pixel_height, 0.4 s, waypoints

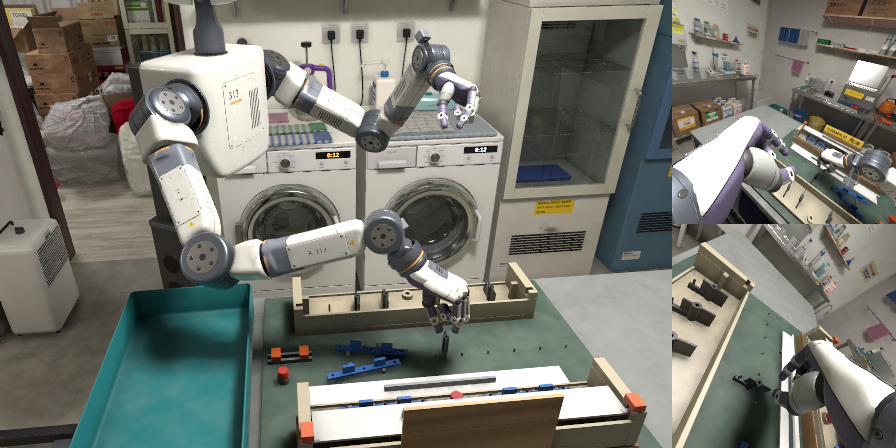R 198 629 765, 8 98 -18, 98 -11 -19, 6, tips 15 32 125, 15 61 126, 6 43 74, -10 40 66, -21 39 60. L 244 343 1086, -31 62 -72, -85 15 50, 8, tips 15 -30 125, 15 -63 126, 6 -43 74, -10 -41 66, -21 -39 60. Camera 717, -1 47 88, 100 1 0

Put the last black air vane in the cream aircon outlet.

R445344045499501499500t500500500i499500500m500499499r500500499l500500500 L451122374500500500499t500500500i500500500m500500499r500500500l500500500
